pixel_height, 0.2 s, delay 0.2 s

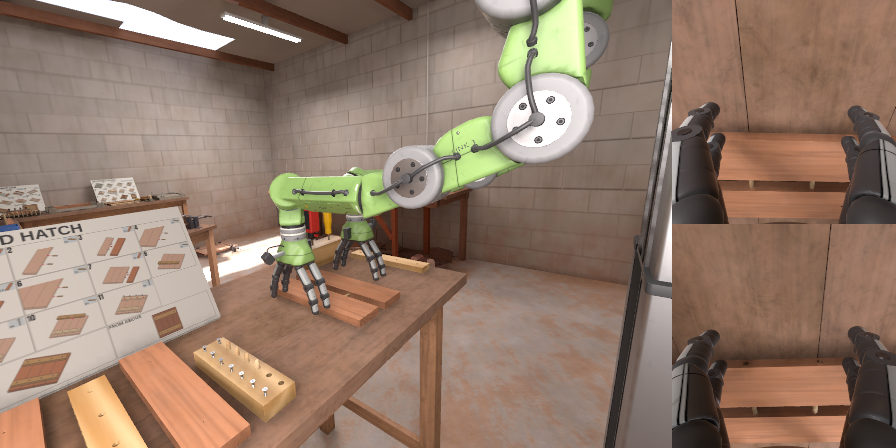R 49 327 859, 0 100 0, 75 0 -66, 126, tips 18 -74 147, 18 74 147, -18 74 147, -18 -74 147. L -108 325 683, 0 100 0, -75 0 66, 126, tips 18 74 147, 18 -74 147, -18 -74 147, -18 74 146. Base. Camera 364, -1 21 98, 100 6 0

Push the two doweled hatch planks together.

R357274017t500500500i500500500m500500500r500500500 L299304018t500501500i500500500m500501500r500500500 B500500500
